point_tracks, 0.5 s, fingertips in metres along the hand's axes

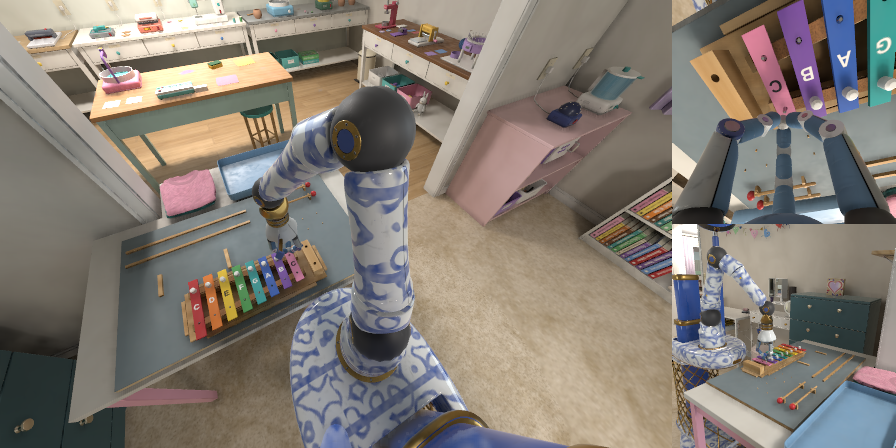R -152 77 726, 1 60 80, -92 -31 24, 8, tips 0 -13 146, 10 5 146, -10 6 146. Base. Camera 720, 0 -60 -80
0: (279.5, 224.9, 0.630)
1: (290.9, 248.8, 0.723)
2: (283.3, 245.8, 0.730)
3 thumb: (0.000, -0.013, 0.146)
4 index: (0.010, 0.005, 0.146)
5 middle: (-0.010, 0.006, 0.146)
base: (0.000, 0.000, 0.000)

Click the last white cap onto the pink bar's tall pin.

0: (278.2, 226.3, 0.635)
1: (289.6, 250.1, 0.727)
2: (284.1, 248.1, 0.732)
3 thumb: (0.000, 0.001, 0.139)
4 index: (-0.008, -0.004, 0.135)
5 middle: (0.005, -0.005, 0.136)
